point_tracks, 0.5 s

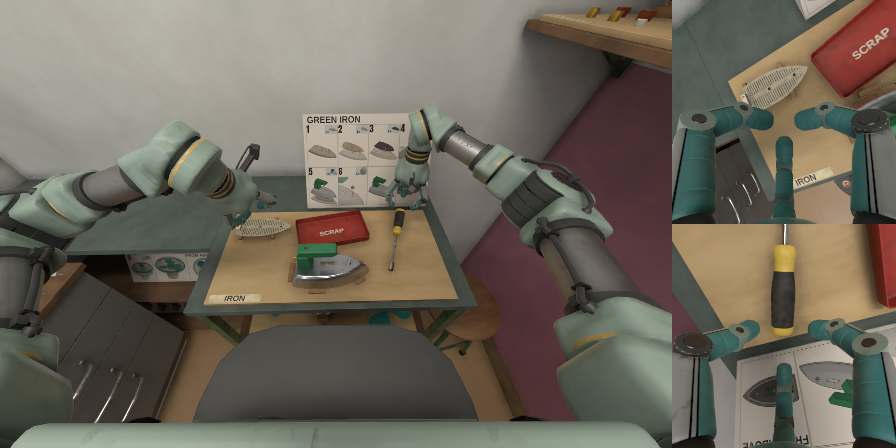R 209 -71 696, 0 67 74, -71 -53 47, 55, tips 0 -36 146, 31 18 146, -30 18 147. L -197 -42 532, 2 19 98, 100 -3 -2, 23, tips 0 20 133, 17 -10 133, -17 -10 132. Base. Camera 560, 0 -67 -75
0: (412.1, 167.0, 0.607)
1: (412.7, 205.9, 0.678)
2: (392.3, 194.4, 0.714)
3: (0.000, -0.036, 0.146)
4: (0.031, 0.018, 0.146)
5: (-0.030, 0.018, 0.147)
10: (227.1, 188.1, 0.414)
11: (261.2, 205.1, 0.532)
12: (243.0, 205.6, 0.532)
13: (0.000, 0.020, 0.133)
14: (0.017, -0.010, 0.133)
15: (-0.017, -0.010, 0.132)
base: (0.000, 0.000, 0.000)

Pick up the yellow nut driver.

0: (410.5, 172.3, 0.622)
1: (411.3, 209.9, 0.693)
2: (391.7, 198.1, 0.730)
3: (0.000, -0.036, 0.147)
4: (0.030, 0.018, 0.146)
10: (227.1, 188.2, 0.414)
11: (261.3, 205.1, 0.531)
12: (243.0, 205.7, 0.532)
